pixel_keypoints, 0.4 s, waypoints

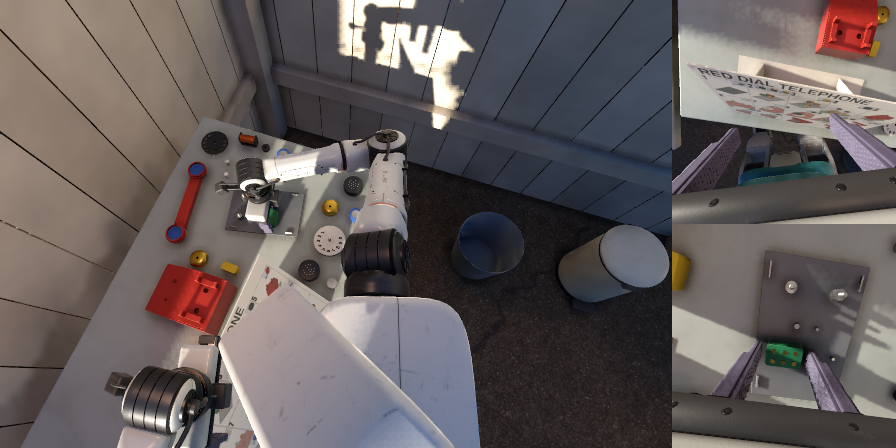R -182 -18 1113, 1 35 94, 12 -93 35, 62. L -192 287 684, 1 36 93, 3 -93 36, 128. Base. Camera 1058, -1 -36 -93

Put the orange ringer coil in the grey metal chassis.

R425455483431504484436463485 L365753500 B500500500
